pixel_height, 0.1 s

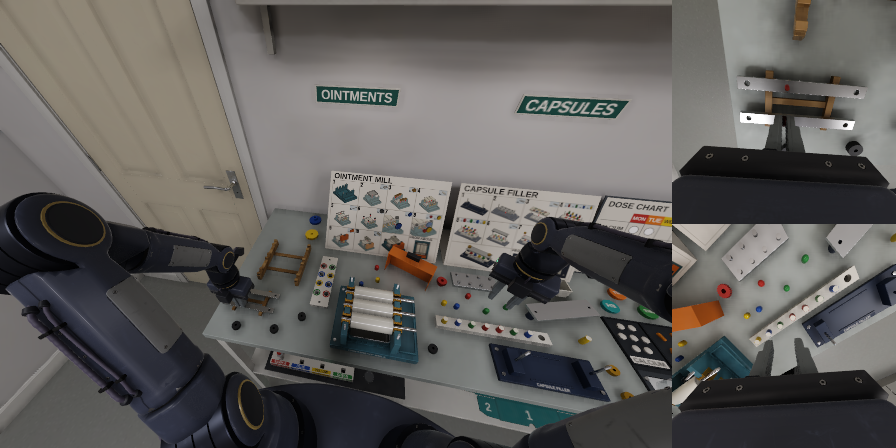R 413 533 287, 0 100 0, 76 0 -65, 30. L -298 676 352, 0 100 0, 98 0 -21, 5. Base. Camera 707, 0 69 72, 100 0 0

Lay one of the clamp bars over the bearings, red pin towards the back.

R501298174 L239299047500500500495 B500500500
